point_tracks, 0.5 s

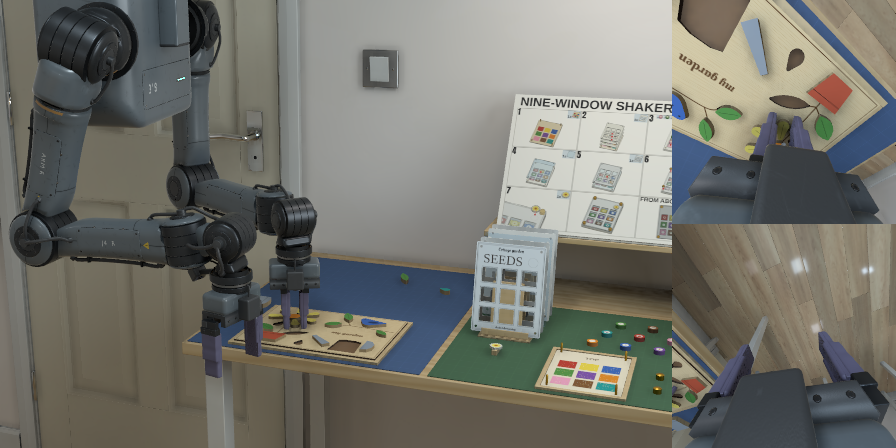R -169 222 1696, 1 96 26, -55 22 -81, 94. L -79 188 1986, 1 96 26, -100 3 -8, 22. Base. Camera 720, 0 -97 -26
0: (230.6, 288.5, 1.664)
1: (254.0, 346.3, 1.742)
2: (210.7, 369.0, 1.650)
10: (293.0, 260.9, 1.954)
11: (283.2, 320.5, 1.984)
12: (304.9, 319.7, 1.987)
base: (0.000, 0.000, 0.000)

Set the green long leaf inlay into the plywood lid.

0: (230.7, 288.3, 1.664)
1: (254.1, 346.1, 1.742)
2: (210.8, 368.9, 1.650)
10: (302.3, 246.1, 1.969)
11: (290.3, 305.6, 1.999)
12: (316.0, 304.7, 2.003)
